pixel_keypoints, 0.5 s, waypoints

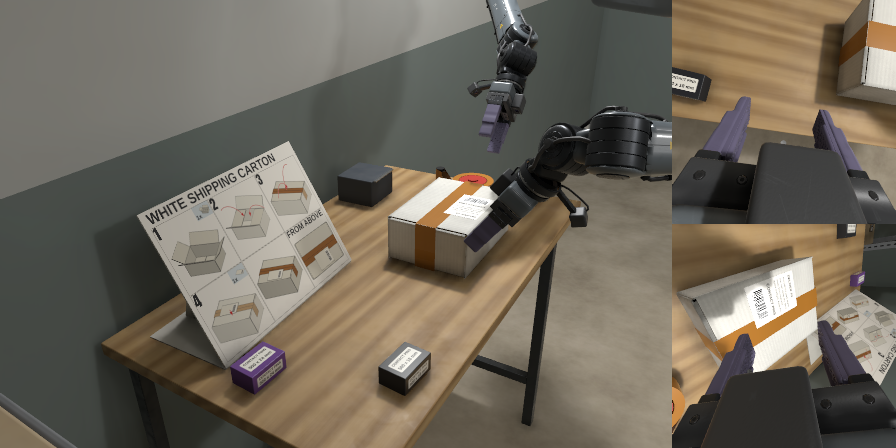R 350 -191 1312, -35 92 -19, -44 -34 -83, 70. L 254 14 996, -44 60 67, 57 -39 72, 70. Camera 659, -5 -90 -44

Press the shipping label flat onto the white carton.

done
